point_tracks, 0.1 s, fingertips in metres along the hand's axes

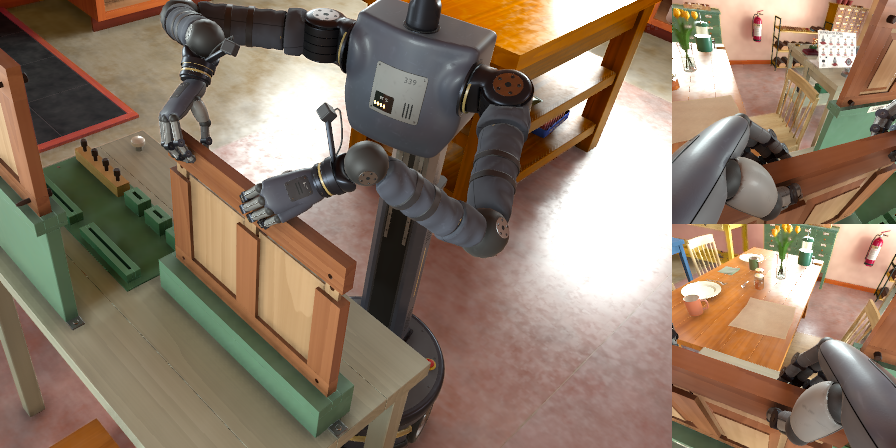R -263 -134 1323, 26 92 30, -70 39 -60, 19, tips 15 29 124, 20 63 125, 4 63 125, -13 63 122, -28 63 109. L -142 -47 1235, -55 16 82, 75 -33 57, 19, tips 15 -29 124, 20 -64 125, 4 -63 125, -12 -62 122, -27 -60 109. Base. Camera 1194, 10 -76 -65
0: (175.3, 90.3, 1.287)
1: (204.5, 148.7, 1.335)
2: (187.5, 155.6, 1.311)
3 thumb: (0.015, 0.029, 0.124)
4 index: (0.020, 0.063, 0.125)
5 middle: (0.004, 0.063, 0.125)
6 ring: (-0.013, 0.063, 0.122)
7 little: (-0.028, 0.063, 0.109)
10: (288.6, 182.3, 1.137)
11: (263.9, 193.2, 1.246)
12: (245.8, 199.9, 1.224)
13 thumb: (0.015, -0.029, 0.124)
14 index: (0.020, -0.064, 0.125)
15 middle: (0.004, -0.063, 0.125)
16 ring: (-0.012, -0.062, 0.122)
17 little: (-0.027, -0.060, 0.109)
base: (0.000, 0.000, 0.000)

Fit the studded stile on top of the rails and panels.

0: (175.6, 91.7, 1.290)
1: (201.5, 151.3, 1.333)
2: (191.0, 155.5, 1.319)
3 thumb: (0.017, 0.053, 0.115)
4 index: (0.020, 0.052, 0.121)
5 middle: (0.005, 0.057, 0.123)
6 ring: (-0.012, 0.060, 0.121)
7 little: (-0.027, 0.060, 0.108)
10: (288.8, 183.3, 1.140)
11: (260.6, 195.4, 1.245)
12: (249.5, 199.6, 1.231)
13 thumb: (0.017, -0.055, 0.115)
14 index: (0.021, -0.048, 0.120)
15 middle: (0.005, -0.056, 0.122)
16 ring: (-0.012, -0.059, 0.121)
17 little: (-0.026, -0.058, 0.108)
